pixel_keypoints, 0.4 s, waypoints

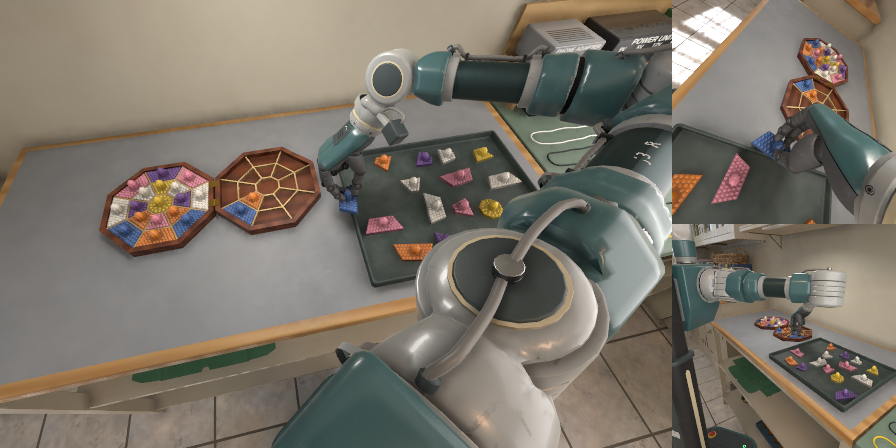R 21 -64 587, 19 63 75, -98 17 10, 7, tips 15 34 124, 24 58 126, 6 54 125, -10 42 56, -22 42 51. Base. Head -46 57. Camera 1344, 0 -54 -84

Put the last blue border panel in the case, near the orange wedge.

R450364544476442525468441533t502516494i498490496m499494497r500500500l501499500 B500500500 E500500
